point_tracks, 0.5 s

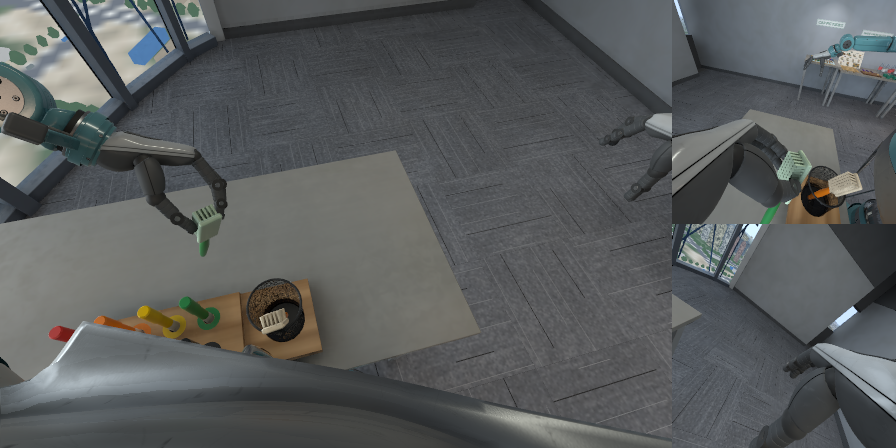R 493 -101 520, 0 38 92, 1 -92 38, 96, tips 15 -9 124, 21 103 125, 4 102 125. L -184 -9 415, 38 87 31, -69 49 -53, 23, tips 15 -29 124, 21 -67 125, 4 -67 125. Base. Head 10 60. Camera 615, 0 -51 -86
0: (697.1, 115.1, 0.409)
1: (632.5, 194.4, 0.498)
2: (608.5, 137.3, 0.542)
3: (0.015, -0.009, 0.124)
4: (0.021, 0.103, 0.125)
5: (0.004, 0.102, 0.125)
10: (152.1, 132.7, 0.378)
11: (186.5, 224.3, 0.403)
12: (215.6, 209.3, 0.426)
13: (0.015, -0.029, 0.124)
14: (0.021, -0.067, 0.125)
15: (0.004, -0.067, 0.125)
base: (0.000, 0.000, 0.000)
head: (0.178, 1.040)

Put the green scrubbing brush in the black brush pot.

0: (697.0, 115.2, 0.409)
1: (632.4, 194.5, 0.498)
2: (608.5, 137.4, 0.542)
4: (0.021, 0.103, 0.126)
5: (0.004, 0.103, 0.125)
10: (185.7, 138.0, 0.344)
11: (219.9, 237.7, 0.345)
12: (243.6, 227.2, 0.354)
13: (0.016, -0.042, 0.120)
14: (0.020, -0.059, 0.123)
15: (0.004, -0.063, 0.124)
